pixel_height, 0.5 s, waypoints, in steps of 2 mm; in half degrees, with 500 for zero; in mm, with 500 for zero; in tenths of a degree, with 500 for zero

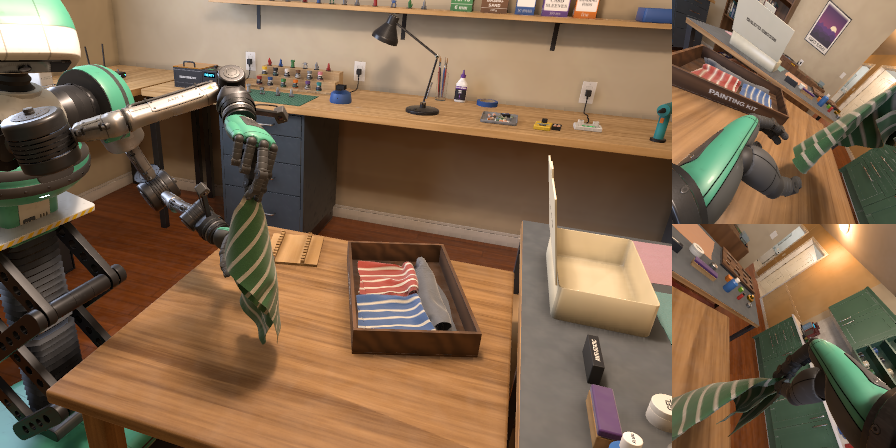R -128 324 816, -10 88 -46, 61 -31 -73, 0, tips 15 39 124, 24 52 126, 6 53 125, -10 43 55, -22 42 51. L -169 558 958, 18 33 -93, -98 -1 -20, 60, tips 15 -10 124, 24 -84 125, 6 -85 125, -10 -40 66, -22 -39 60. Base. Camera 1425, 2 42 91, 100 -4 0

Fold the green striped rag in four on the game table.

R251192551500500500501t502517494i497489496m499495498r500500500l500500501 L245272432498498500500t500500500i500500500m500500500r500500501l500500500 B500500500
